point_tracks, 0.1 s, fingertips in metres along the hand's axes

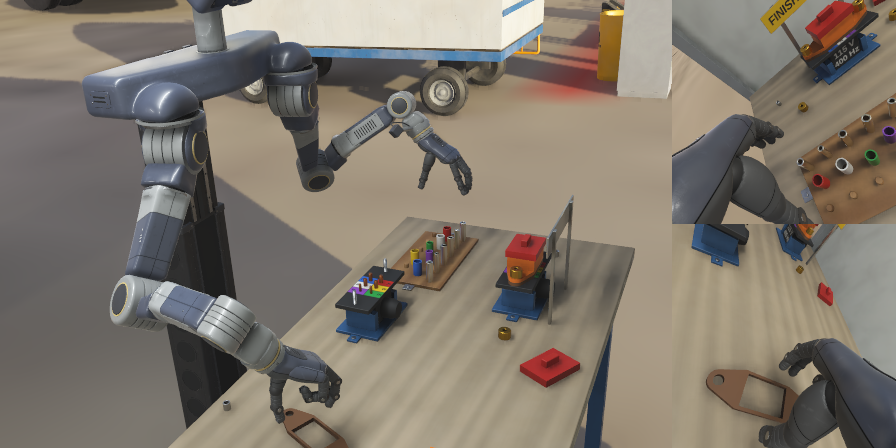R -54 305 1181, 6 91 40, 88 -24 40, 70, tips 15 4 125, 24 89 125, 6 90 125, -10 40 66, -21 39 60. L 275 -94 1814, 7 91 40, -87 -14 47, 96, tips 15 12 123, 21 -106 124, 4 -106 125, -13 -107 122, -28 -104 102. Base. Camera 1668, -7 -91 -40
0: (296.5, 344.7, 1.132)
1: (278.1, 414.6, 1.163)
2: (326.6, 396.2, 1.199)
3 thumb: (0.015, 0.004, 0.125)
4 index: (0.024, 0.089, 0.125)
5 middle: (0.006, 0.090, 0.125)
6 ring: (-0.010, 0.040, 0.066)
7 little: (-0.021, 0.039, 0.060)
10: (441.2, 141.7, 1.766)
11: (420.8, 184.0, 1.841)
12: (463.4, 189.0, 1.787)
13 thumb: (0.015, 0.012, 0.123)
14 index: (0.021, -0.106, 0.124)
15 middle: (0.004, -0.106, 0.125)
16 ring: (-0.013, -0.107, 0.122)
17 little: (-0.028, -0.104, 0.102)
base: (0.000, 0.000, 0.000)

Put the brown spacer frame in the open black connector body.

0: (303.9, 352.7, 1.139)
1: (287.3, 424.2, 1.164)
2: (331.9, 401.5, 1.210)
3 thumb: (0.015, 0.004, 0.124)
6 ring: (-0.010, 0.041, 0.066)
10: (441.3, 141.7, 1.766)
11: (420.9, 184.0, 1.841)
12: (463.5, 189.1, 1.787)
